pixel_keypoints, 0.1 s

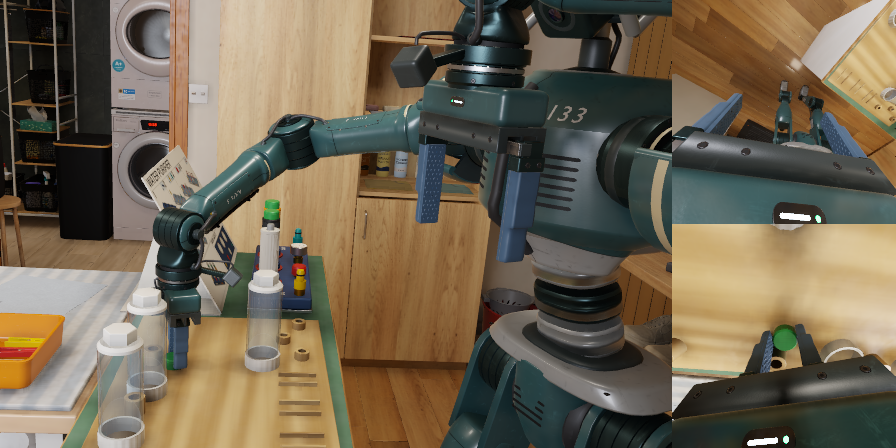R -253 209 1063, -7 96 25, 41 26 -88, 33. L 113 2 577, -7 96 25, -43 -26 86, 110. Base. Camera 515, 7 -96 -25

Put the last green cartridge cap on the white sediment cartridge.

R344581499340678496345696502 B500500500
